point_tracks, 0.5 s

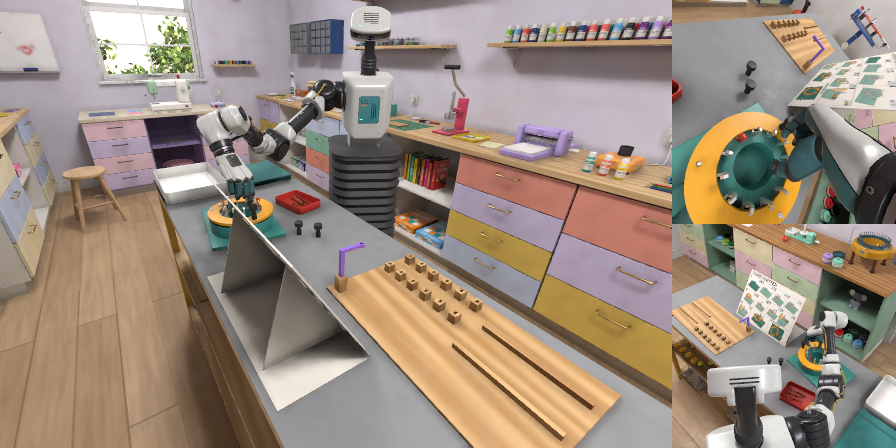R -279 -74 978, -8 86 51, 74 39 -55, 25, tips 15 18 124, 15 71 124, 6 44 74, -10 40 66, -22 39 60. Base. Camera 504, 1 -89 -46
0: (239.7, 160.3, 0.917)
1: (238.2, 195.8, 0.990)
2: (246.9, 201.0, 0.966)
3: (0.015, 0.018, 0.124)
4: (0.015, 0.071, 0.124)
5: (0.006, 0.044, 0.074)
6: (-0.010, 0.040, 0.066)
7: (-0.022, 0.039, 0.060)
base: (0.000, 0.000, 0.000)

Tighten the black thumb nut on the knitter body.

0: (245.1, 162.5, 0.897)
1: (241.8, 198.8, 0.968)
2: (253.0, 203.8, 0.946)
4: (0.015, 0.076, 0.125)
7: (-0.021, 0.039, 0.060)
